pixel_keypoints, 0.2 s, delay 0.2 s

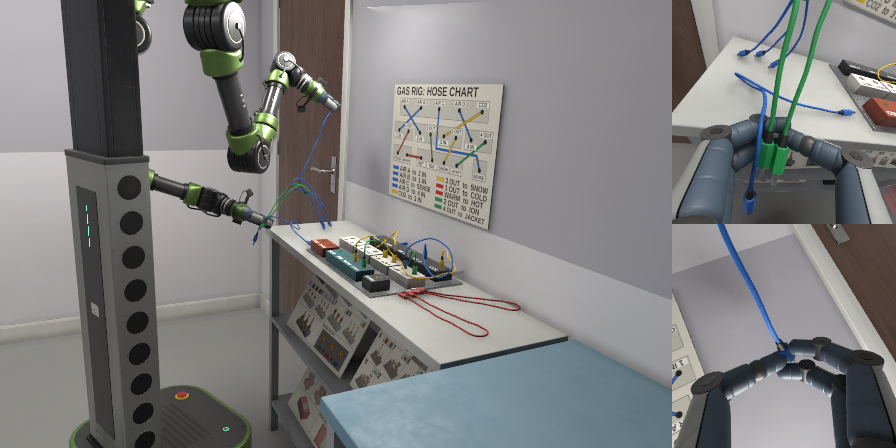R 3 -396 1786, 62 31 72, -49 -57 66, 0, tips 0 -6 129, 12 13 132, -12 -1 128. L -219 2 1794, 87 37 33, 33 5 -94, 0, tips 0 3 129, 12 -2 131, -12 -3 130. Base. Camera 1334, 3 -97 -24

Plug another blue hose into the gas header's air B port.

R480296499505324498500319501t500511495i500475475m500493494 L404480500437500500435499500t500494496i500505497m500505497 B500500500
